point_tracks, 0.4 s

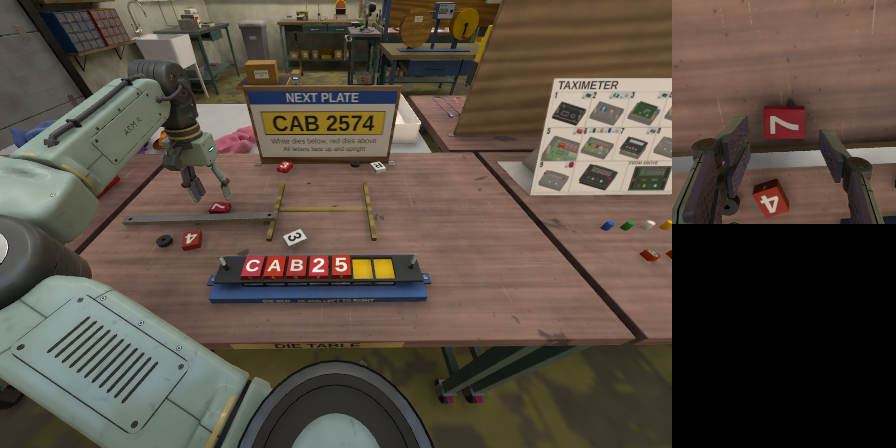R -313 -79 587, -1 71 70, 100 6 -5, 64. Base. Head 0 45. Camera 420, 0 -71 -71
0: (191.1, 147.6, 0.502)
1: (195.5, 191.2, 0.589)
2: (227.8, 192.9, 0.585)
base: (0.000, 0.000, 0.000)
head: (-0.002, 0.783)

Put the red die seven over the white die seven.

0: (196.6, 158.3, 0.521)
1: (200.1, 199.1, 0.607)
2: (231.4, 200.7, 0.603)
